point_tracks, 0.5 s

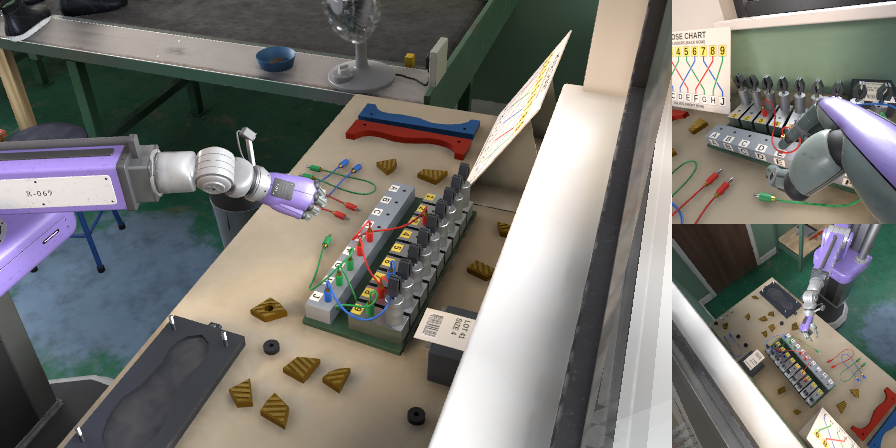R -43 -53 1386, 32 18 93, 92 19 -35, 9, tips 15 28 122, 15 67 123, 6 36 87, -8 31 79, -18 32 70. Base. Camera 962, -4 -79 -61
0: (290.0, 182.3, 1.274)
1: (306.4, 194.9, 1.391)
2: (319.7, 197.5, 1.381)
3: (0.015, 0.028, 0.122)
4: (0.015, 0.067, 0.123)
5: (0.006, 0.036, 0.087)
6: (-0.008, 0.031, 0.079)
7: (-0.018, 0.032, 0.070)
base: (0.000, 0.000, 0.000)

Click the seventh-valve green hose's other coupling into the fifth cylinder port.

0: (291.6, 224.8, 1.338)
1: (307.8, 232.1, 1.455)
2: (320.7, 235.4, 1.444)
3: (0.015, 0.027, 0.123)
6: (-0.008, 0.031, 0.078)
7: (-0.017, 0.032, 0.071)
